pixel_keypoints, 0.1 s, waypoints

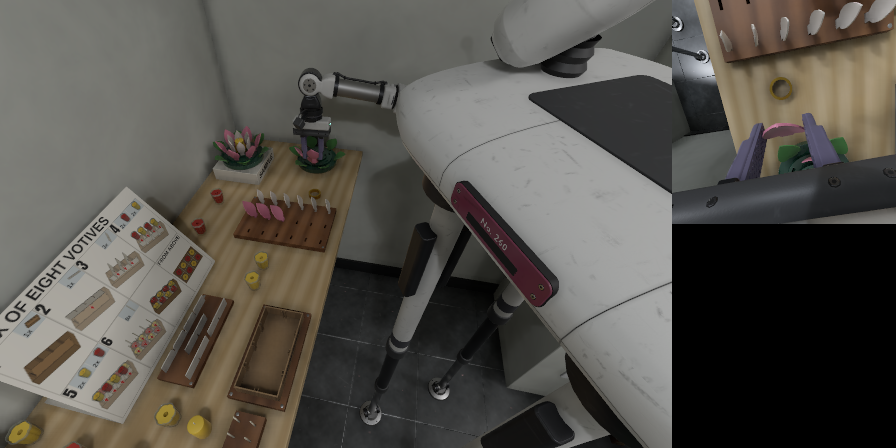R -75 -226 1046, -1 79 61, -99 -10 11, 41. Base. Camera 768, 0 -67 -74

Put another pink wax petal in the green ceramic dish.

R481331586492378594480385570 B500500500
